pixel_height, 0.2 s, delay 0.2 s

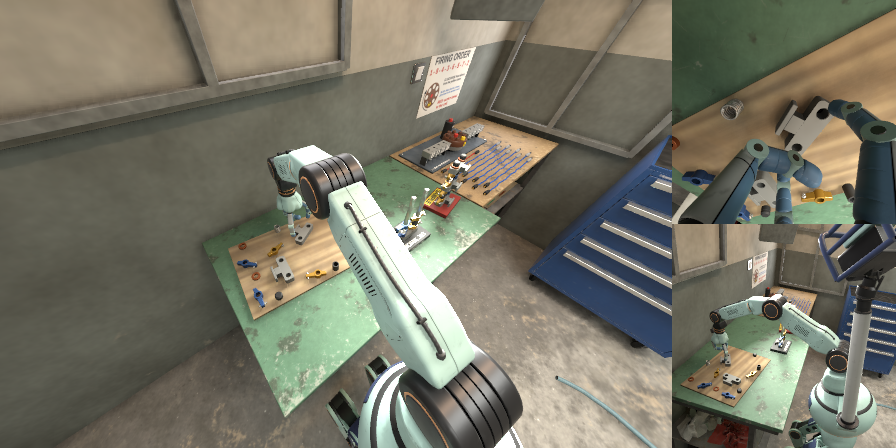R -167 639 613, 1 100 0, 91 -1 -41, 85, tips 0 28 103, 55 32 147, -52 30 147. Base. Head -37 47. Camera 709, 0 73 69, 100 0 0

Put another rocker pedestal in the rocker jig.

R293221070500500500514t500500500i510505500m490507500 B500500500
